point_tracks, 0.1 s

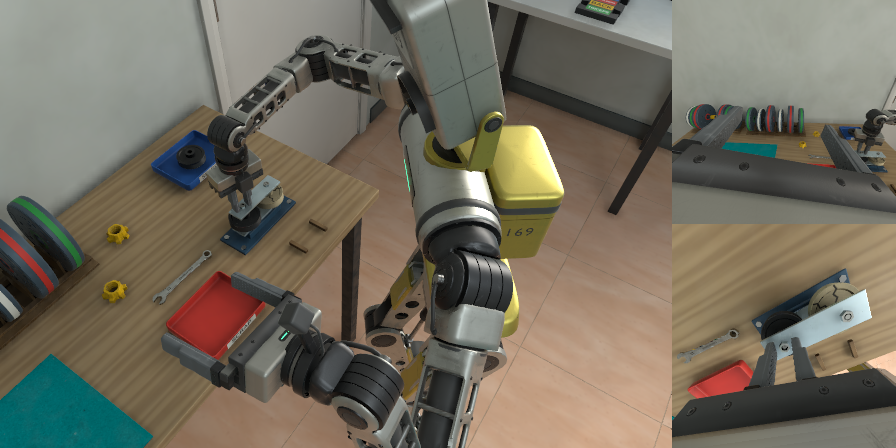R -216 -48 1277, 1 64 77, 76 -50 41, 22. L -148 103 652, -87 -34 37, 50 -49 71, 110. Base. Camera 1069, 0 -63 -77
0: (232.7, 164.4, 1.185)
1: (232.9, 206.6, 1.269)
2: (248.1, 197.6, 1.286)
10: (294.4, 354.5, 0.607)
11: (242.5, 279.4, 0.698)
12: (168.7, 347.1, 0.605)
base: (0.000, 0.000, 0.000)

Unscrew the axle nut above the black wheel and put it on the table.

0: (232.9, 164.4, 1.185)
1: (231.5, 203.7, 1.274)
2: (249.8, 200.4, 1.280)
10: (294.4, 354.4, 0.607)
11: (242.5, 279.3, 0.698)
12: (168.7, 347.0, 0.605)
